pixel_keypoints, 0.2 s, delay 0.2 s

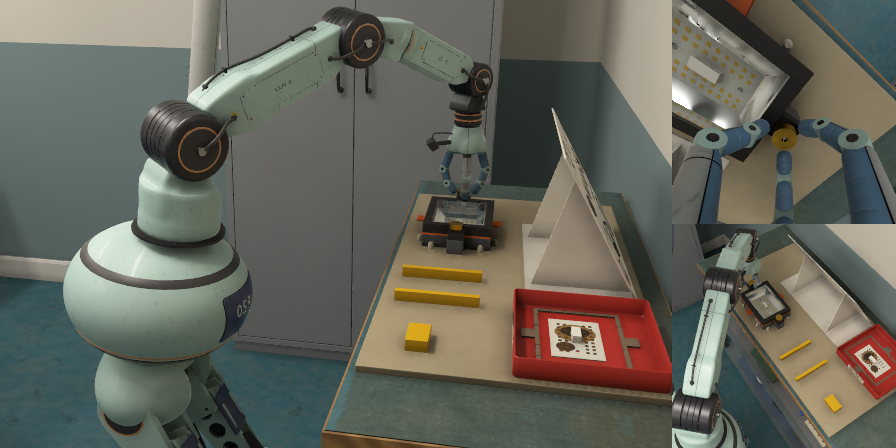R 290 -78 1835, 0 94 34, 10 -34 93, 36, tips 0 -26 147, 22 13 146, -23 13 146. Base. Camera 617, 1 -94 -33

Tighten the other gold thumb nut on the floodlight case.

R629370500638452503615443497i500500500m499499500 B500500500
